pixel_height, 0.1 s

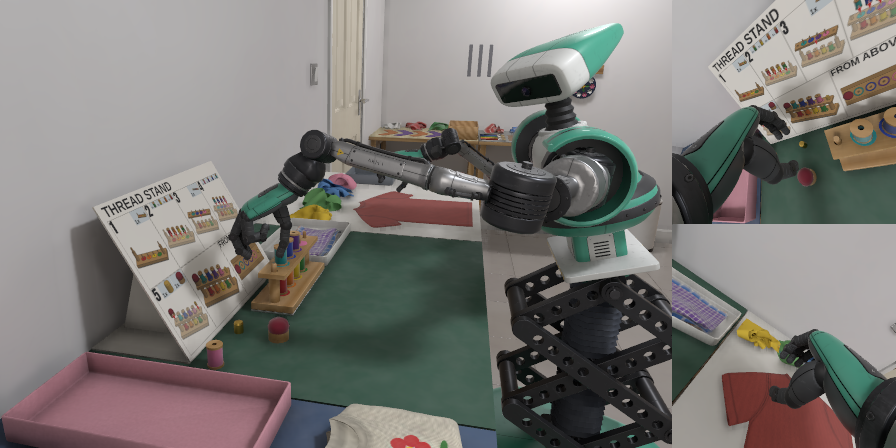R 172 368 1605, -38 92 12, -87 -40 28, 47, tips 14 16 124, 21 78 125, 4 78 125, -13 78 122, -28 80 110. L -130 338 915, 0 100 1, 100 0 2, 43, tips 15 -18 124, 24 -76 125, 6 -76 125, -10 -40 66, -22 -39 60. Base. Camera 496, 0 30 95, 100 -1 0

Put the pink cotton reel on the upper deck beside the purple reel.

R389182129t500500500i500500500r500501500l500500500 L252261148500494500499t500500500i500500500m500500500r500501500l500500500
